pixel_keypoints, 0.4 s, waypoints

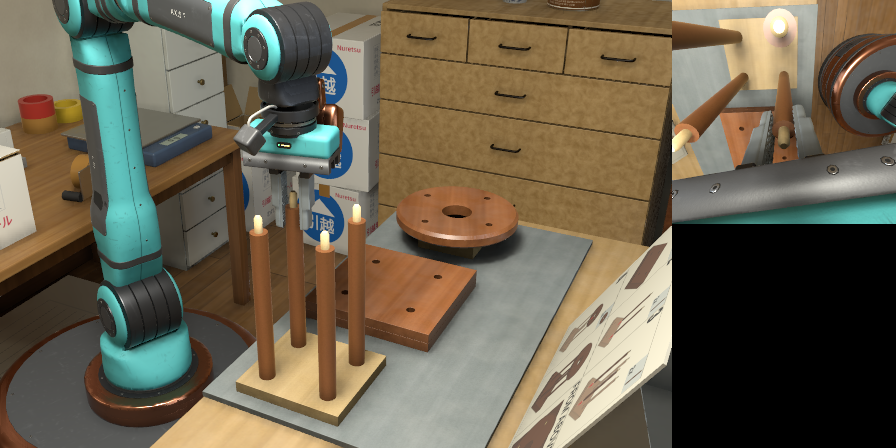R -54 -9 1004, 1 89 45, -96 -12 27, 21. Camera 659, -1 -90 -45

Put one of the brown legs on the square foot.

R453336492464472496449470490
